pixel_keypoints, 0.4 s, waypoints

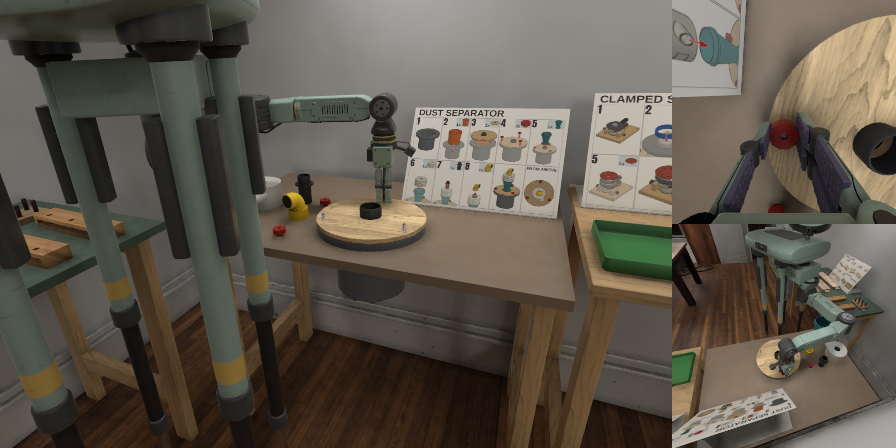R 142 -86 1161, 6 92 39, -26 39 -88, 31. Base. Camera 437, -5 -92 -40

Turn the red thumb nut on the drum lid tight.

R546395497550455482543457515 B500500500
